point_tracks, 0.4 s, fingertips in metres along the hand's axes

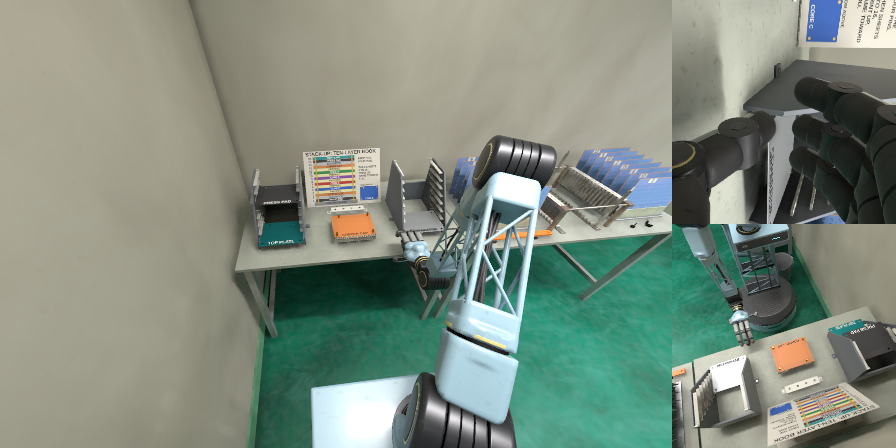R 310 66 1103, -12 -45 89, -3 -89 -45, 12, tips 0 -19 176, 30 16 178, 0 17 178, -30 16 178. Base. Head -6 43. Camera 877, 0 -73 -68
0: (414.6, 252.5, 0.997)
1: (403.4, 240.8, 1.111)
2: (404.1, 234.7, 1.096)
3 thumb: (0.000, -0.019, 0.176)
4 index: (0.030, 0.016, 0.178)
5 middle: (0.000, 0.017, 0.178)
6 ring: (-0.030, 0.016, 0.178)
base: (0.000, 0.000, 0.000)
head: (-0.110, 0.751)

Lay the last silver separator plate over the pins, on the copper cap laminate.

0: (433.4, 245.7, 1.011)
1: (420.3, 238.5, 1.130)
2: (420.7, 232.0, 1.119)
3 thumb: (0.000, -0.018, 0.176)
